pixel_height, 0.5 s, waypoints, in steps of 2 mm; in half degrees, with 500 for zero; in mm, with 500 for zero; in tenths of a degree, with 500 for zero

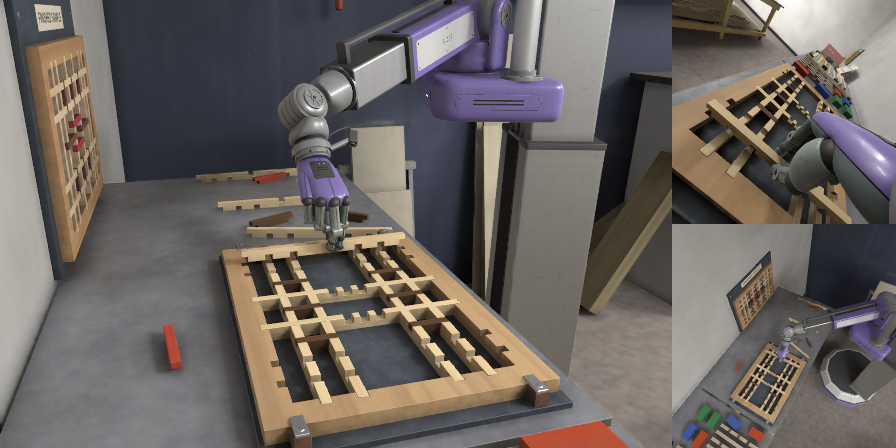R -5 350 885, -1 100 -1, 34 -1 -94, 7, tips 15 36 122, 23 59 122, 7 57 123, -8 28 64, -17 31 57. Base. Camera 1202, 0 34 94, 100 0 0

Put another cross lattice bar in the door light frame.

R332246420499502501493t502518493i499494498m498488494r500500499l501499501 B500500500
